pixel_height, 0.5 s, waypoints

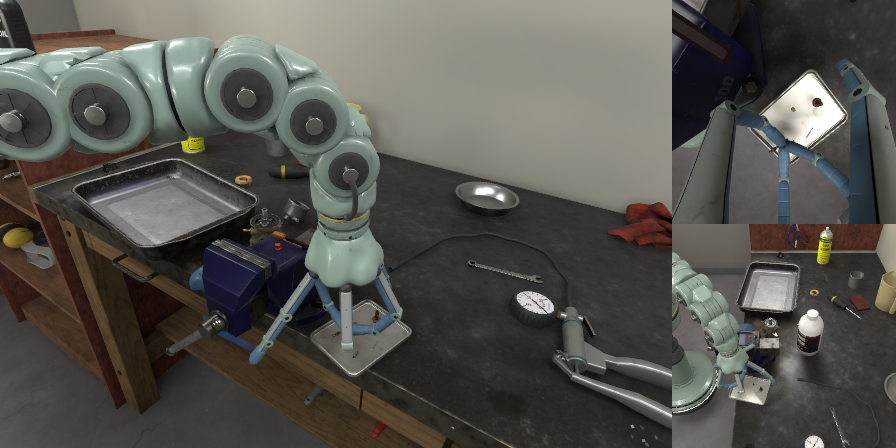R 28 439 417, 6 100 6, 60 1 -80, 2, tips 0 -7 164, 112 -36 184, 5 6 166, -4 6 165, -124 -40 178. Camera 456, 1 51 86, 100 -3 0

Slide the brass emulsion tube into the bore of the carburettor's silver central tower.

R337271142497481501498t500502499i500500500m497496497r502497498l499500499
